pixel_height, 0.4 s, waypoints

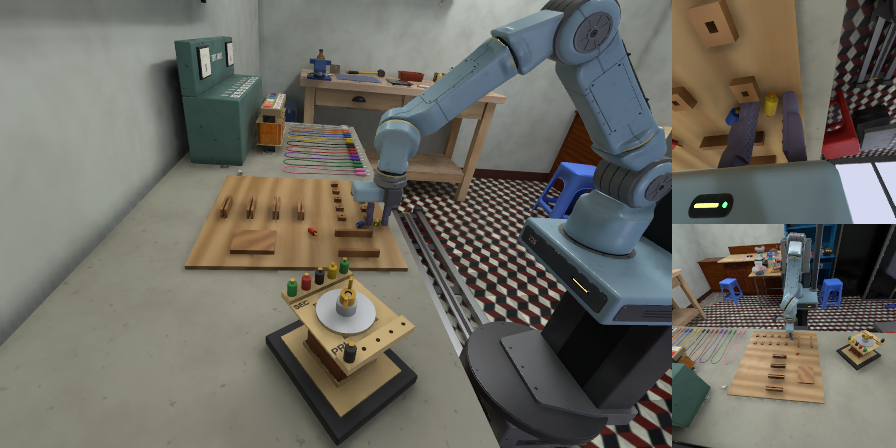R 138 356 635, 0 100 0, 99 0 15, 26. Base. Camera 377, 5 51 86, 100 -9 0

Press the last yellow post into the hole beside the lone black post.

R381219021500500500474 B500500500
